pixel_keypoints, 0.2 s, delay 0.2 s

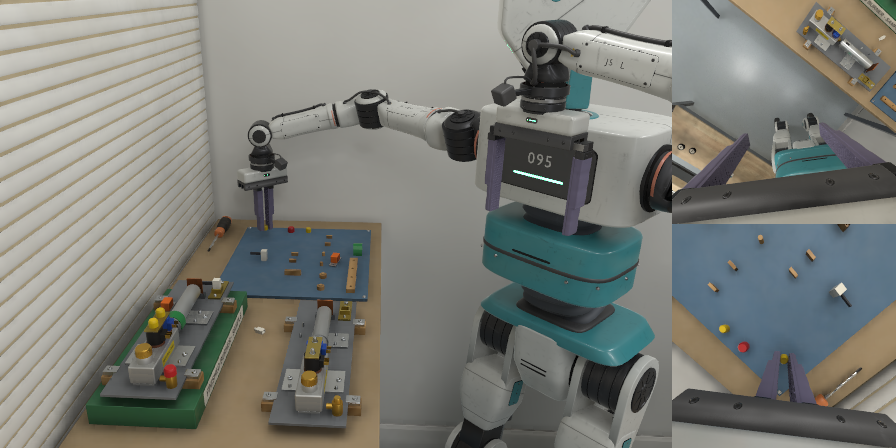R -197 3 1682, 0 93 38, -83 21 -52, 15. L 304 -16 953, 0 93 37, -65 -28 71, 128. Base. Camera 664, 0 -93 -37

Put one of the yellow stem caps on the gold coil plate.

R432445428437509426430512432 L700372500 B500500500
